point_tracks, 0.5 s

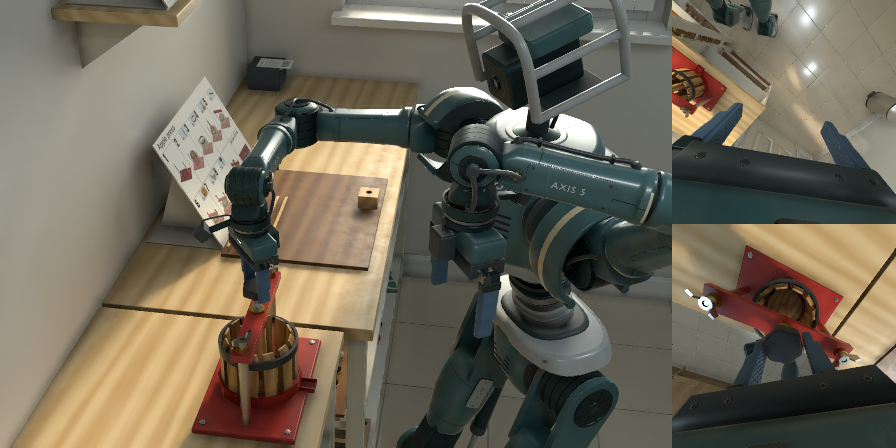R -142 114 1586, 3 85 52, -48 -44 76, 50. L 160 99 1142, -1 85 52, 36 49 -80, 110. Base. Camera 1158, 1 -85 -52
0: (250.5, 229.6, 1.524)
1: (264.2, 296.3, 1.559)
2: (247.9, 276.9, 1.612)
10: (467.6, 219.9, 1.080)
11: (483.8, 328.8, 1.090)
12: (436.6, 272.4, 1.194)
base: (0.000, 0.000, 0.000)

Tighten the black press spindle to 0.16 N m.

0: (250.9, 230.7, 1.522)
1: (243.8, 295.1, 1.567)
2: (267.2, 279.4, 1.605)
10: (467.2, 220.3, 1.080)
11: (483.5, 329.2, 1.091)
12: (436.3, 272.8, 1.194)
